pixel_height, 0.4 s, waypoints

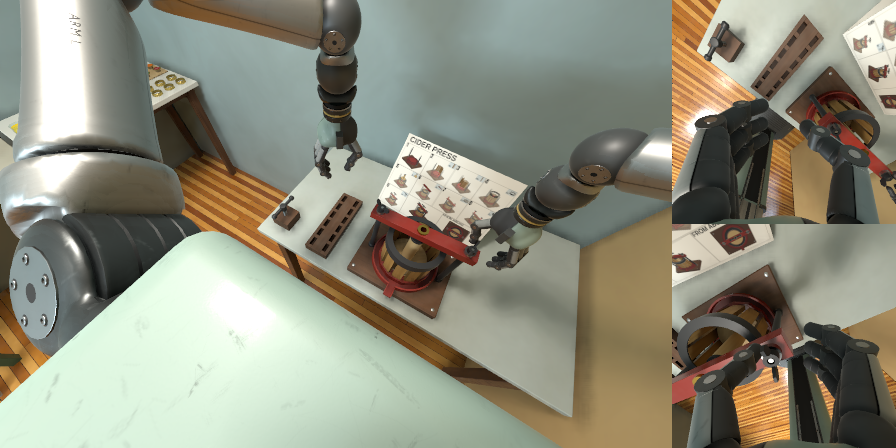R 384 519 251, 0 100 0, 59 0 -81, 47, tips 0 -34 146, 23 31 146, 0 31 147, -23 31 147. L 3 428 450, 1 100 0, 100 -1 10, 36, tips 0 28 145, 23 -26 147, 0 -26 146, -23 -25 146. Base. Camera 800, 0 85 53, 100 0 0

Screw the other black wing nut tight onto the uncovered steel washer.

R485247281500500500499t500502499i500499501m500500500r500500501 L336165373500500500499t500500499i500500500m500500500r500500500 B500500500
